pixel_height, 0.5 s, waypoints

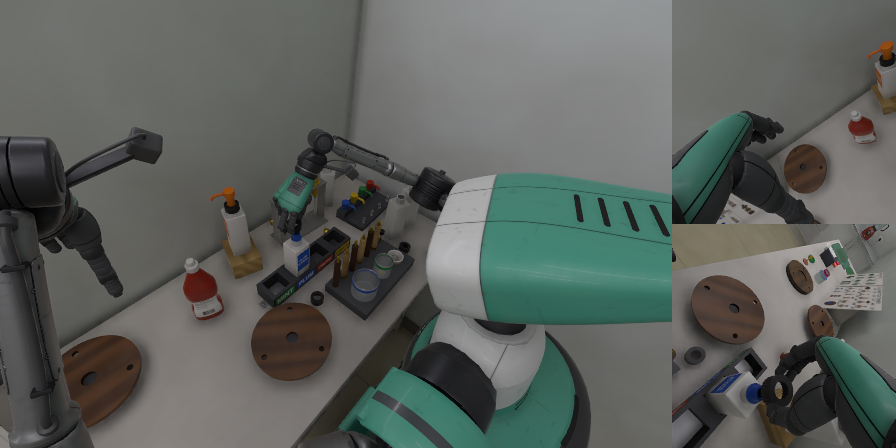R -71 561 585, -12 98 15, -46 8 -88, 33, tips 15 22 124, 24 70 126, 7 70 125, -10 43 56, -22 42 51. L -288 328 255, 1 100 0, 74 0 -67, 96, tips 15 12 123, 21 -106 124, 4 -106 125, -13 -107 122, -28 -104 102. Base. Camera 800, 5 69 72, 100 -7 0

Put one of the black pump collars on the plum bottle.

R295226223497500495485t500512497i499494499m500495498r500500500l500500500 L094260472 B500500500
